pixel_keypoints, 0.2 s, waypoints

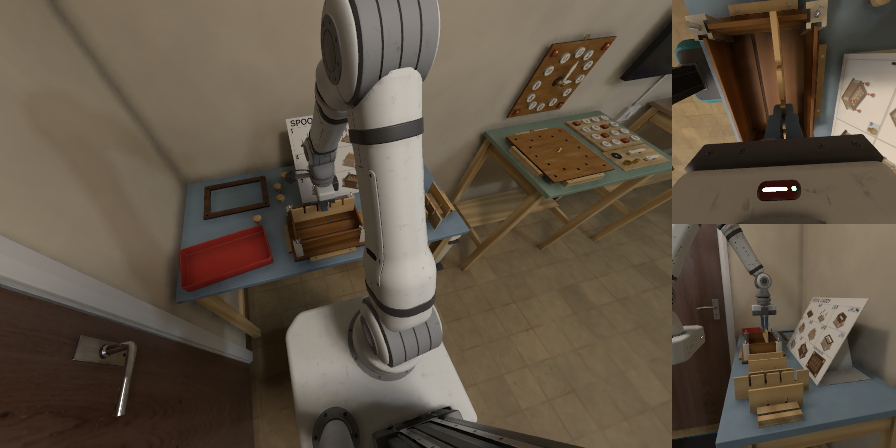R -39 -58 792, 0 56 83, -26 -80 54, 5. Base. Camera 738, 0 -56 -83

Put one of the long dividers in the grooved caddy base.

R485442529488481529487477522 B500500500
